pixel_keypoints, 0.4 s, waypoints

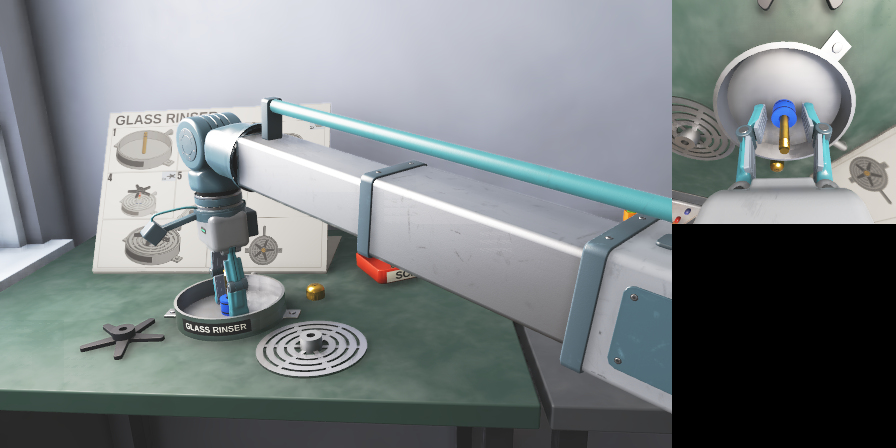R -150 108 832, 6 95 29, -51 -22 83, 46. Base. Camera 362, -6 -95 -29

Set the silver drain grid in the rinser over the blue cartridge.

R384480496402612496386590496
